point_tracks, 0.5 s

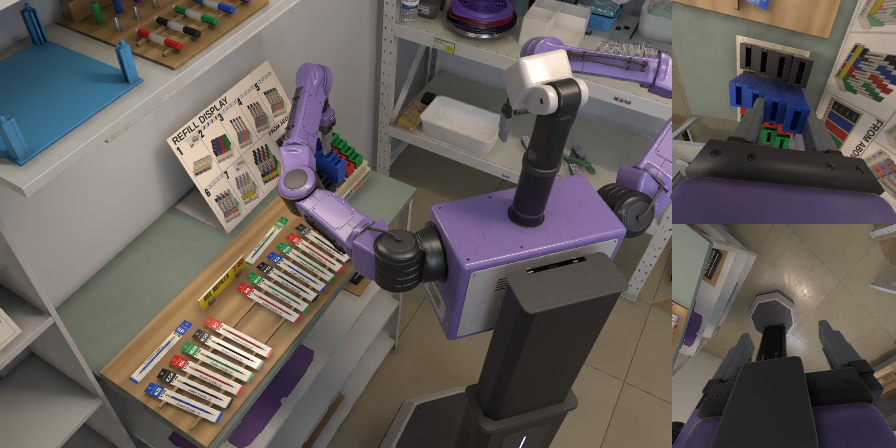R 452 -224 1522, 1 68 73, 96 -20 17, 94. L -52 -216 1719, 1 68 73, -84 -39 38, 53. Base. Camera 1265, -1 -68 -73
0: (532.8, 88.6, 1.434)
1: (500.3, 134.4, 1.512)
2: (543.4, 126.0, 1.532)
10: (314.4, 107.9, 1.631)
11: (305.1, 139.2, 1.732)
12: (327.2, 148.4, 1.705)
base: (0.000, 0.000, 0.000)

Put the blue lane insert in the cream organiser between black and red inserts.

10: (314.9, 111.3, 1.640)
11: (307.6, 143.3, 1.738)
12: (325.5, 150.9, 1.715)
